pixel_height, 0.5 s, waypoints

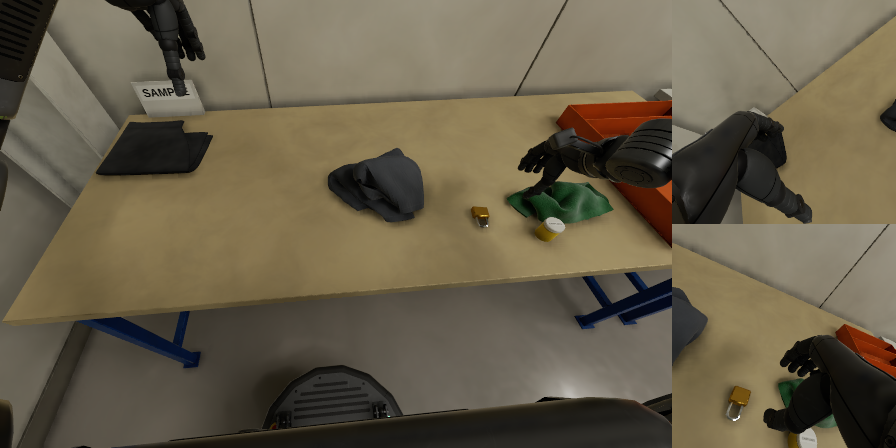R 416 423 428, -13 98 14, 24 -11 97, 60, tips 15 10 125, 21 84 125, 4 84 125, -12 85 122, -27 87 109. L -233 206 454, 0 100 0, 9 0 -100, 96, tips 15 12 123, 21 -106 124, 4 -106 125, -13 -107 122, -28 -104 102. Base. Head -5 52. Camera 586, 0 81 59, 100 0 0

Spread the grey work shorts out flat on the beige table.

R520195125499506512500t500499500i500501500m500500500r500500500l500500500 L187067380500500500500 B500500500 E505496
